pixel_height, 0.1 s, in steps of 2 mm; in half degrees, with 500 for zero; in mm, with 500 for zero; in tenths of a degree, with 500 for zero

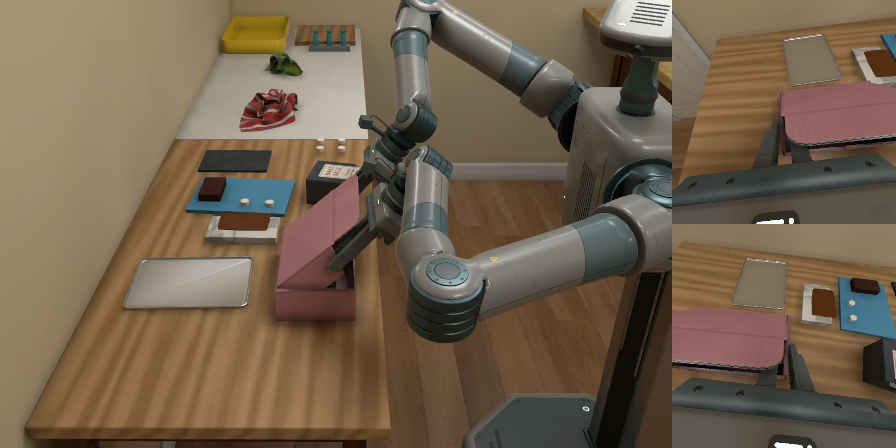R -3 751 1356, -64 77 0, 3 3 100, 16. L -4 750 1133, -65 76 1, -2 -2 100, 16. Base. Camera 1708, 0 51 86, 100 1 0

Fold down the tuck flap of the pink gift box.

R347191492500491500503 L349253492500508500503 B500500500
